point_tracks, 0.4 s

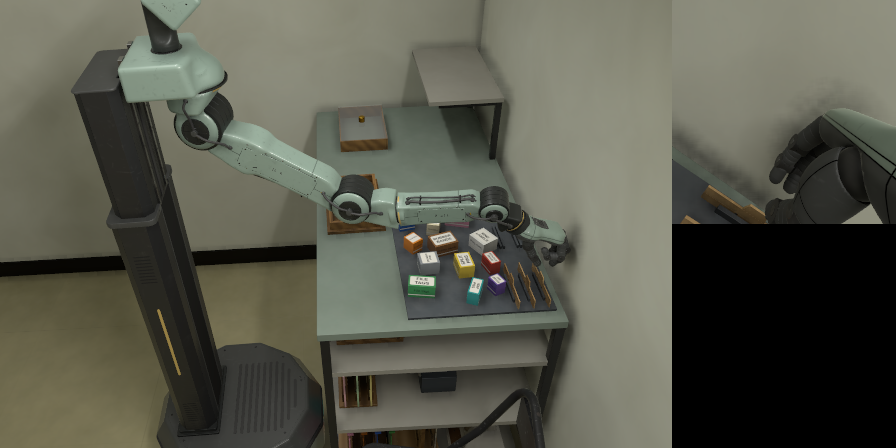R 548 92 1590, 22 77 60, 97 -20 -10, 16, tips 19 38 149, 31 73 149, 9 74 150, -13 48 80. Base. Camera 1178, -5 -79 -61
0: (542.8, 223.2, 1.517)
1: (536.4, 259.5, 1.592)
2: (550.4, 256.8, 1.588)
3: (0.019, 0.038, 0.149)
4: (0.031, 0.073, 0.149)
5: (0.009, 0.074, 0.150)
6: (-0.013, 0.048, 0.080)
base: (0.000, 0.000, 0.000)

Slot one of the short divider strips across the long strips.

0: (541.2, 231.6, 1.533)
1: (535.1, 267.0, 1.608)
2: (548.7, 264.4, 1.604)
4: (0.031, 0.072, 0.149)
